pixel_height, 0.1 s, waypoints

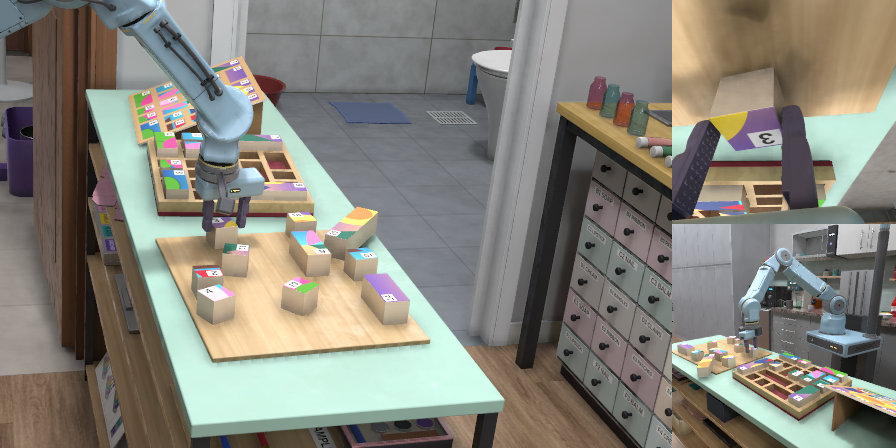R -133 715 1668, -6 99 12, -89 0 -46, 48. Base. Camera 763, 4 39 92, 100 -10 0

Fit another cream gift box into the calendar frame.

R210223045500500500493 B500500500
